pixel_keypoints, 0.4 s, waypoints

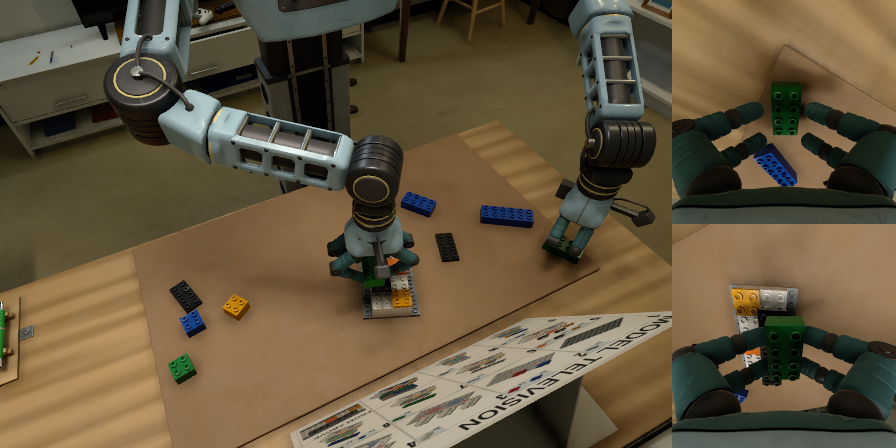R 58 78 724, 4 65 76, -99 11 -4, 24, tips 19 -20 108, 19 21 109, -19 21 109, -19 -20 108. L 416 31 805, 5 66 75, -61 61 -49, 35, tips 19 26 110, 19 -26 110, -19 -26 110, -19 26 110. Base. Camera 682, -5 -66 -75

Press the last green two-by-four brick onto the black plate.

R544503514551573510533575513t500515489i500476480m500477481r500522481 L754454500722540498734509501t500500500i500500500m500500500r500500500 B500500500
